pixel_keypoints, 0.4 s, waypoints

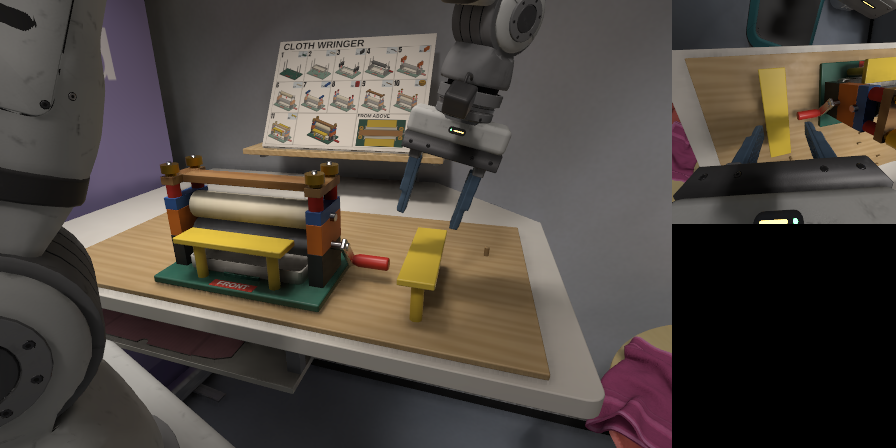R 120 -18 491, -20 88 44, -92 -32 21, 58. Camera 299, -2 -93 -36

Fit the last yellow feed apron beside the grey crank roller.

R619411548618552542561523540
